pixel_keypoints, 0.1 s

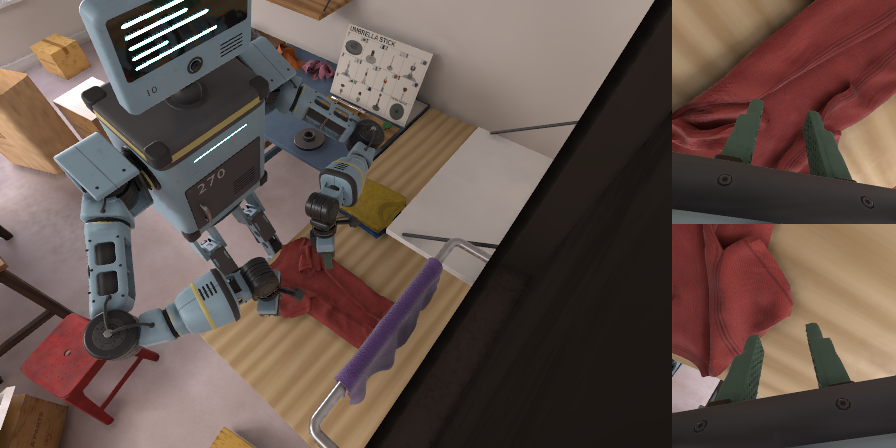R -167 228 1049, 6 50 86, -1 87 -50, 40. L -22 106 1123, 7 72 69, 0 69 -72, 38. Base. Camera 1854, -4 -58 -81

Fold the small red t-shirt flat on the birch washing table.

R434598507443607505444638504 L478510509483560515481537512
